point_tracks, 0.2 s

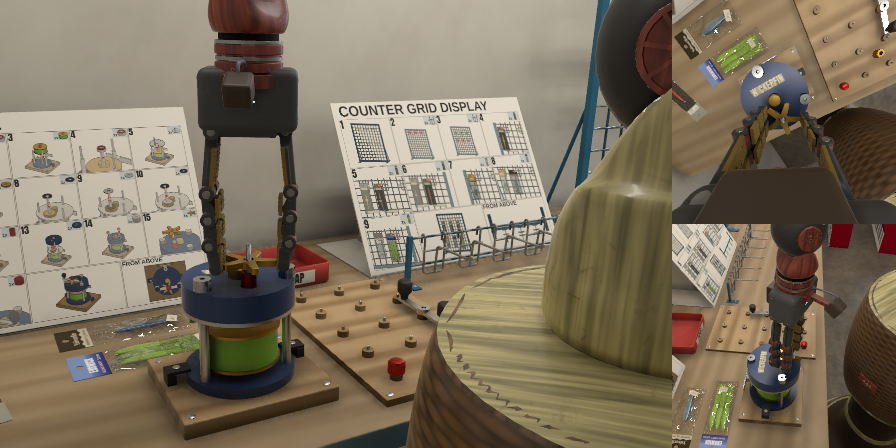R -86 26 682, -3 96 27, 100 1 6, 52. Camera 385, 2 -96 -28
0: (248.6, 129.4, 0.649)
1: (213.9, 248.0, 0.680)
2: (285.2, 248.7, 0.684)

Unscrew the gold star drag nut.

0: (248.7, 128.7, 0.650)
1: (221.0, 251.8, 0.667)
2: (277.7, 243.4, 0.698)
